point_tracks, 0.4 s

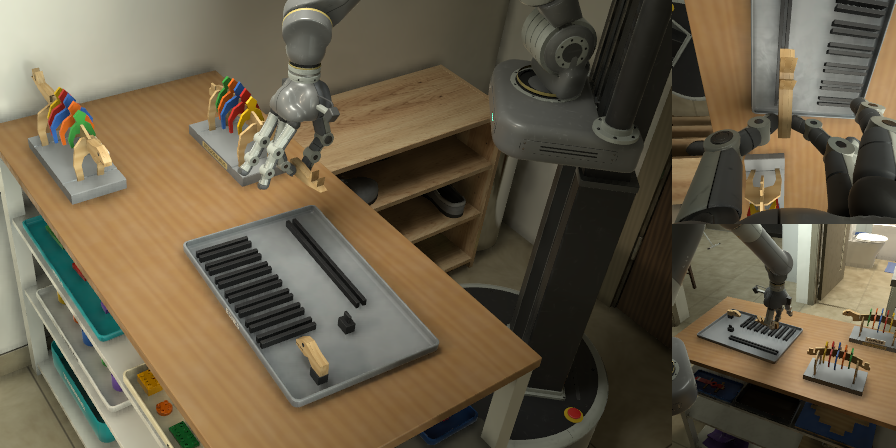R -72 -117 1693, -8 86 50, -82 23 -52, 11, tips 0 -18 175, 30 95 176, 0 16 178, -30 103 174. Camera 1127, 9 -78 -62
0: (301.4, 104.7, 1.632)
1: (304.4, 160.8, 1.701)
2: (291.0, 163.9, 1.685)
3: (0.000, -0.018, 0.175)
4: (0.030, 0.095, 0.176)
5: (0.000, 0.016, 0.178)
6: (-0.030, 0.103, 0.174)

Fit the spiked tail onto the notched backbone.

0: (282.4, 67.0, 1.699)
1: (284.2, 123.0, 1.765)
2: (275.7, 124.8, 1.754)
3: (0.000, -0.005, 0.170)
5: (0.000, -0.006, 0.168)
6: (-0.030, 0.108, 0.170)
